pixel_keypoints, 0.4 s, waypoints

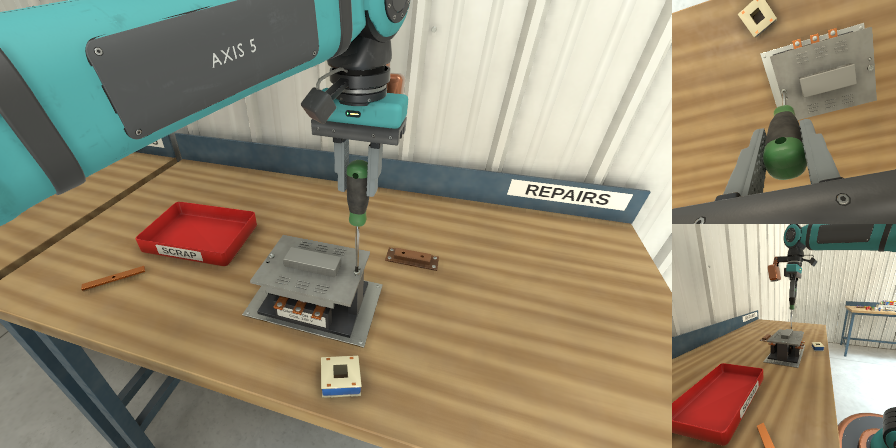R 30 -57 493, 2 80 59, -94 -19 29, 31. Base. Camera 515, -2 -81 -59

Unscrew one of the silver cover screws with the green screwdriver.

R525309502534433536510446466 B500500500
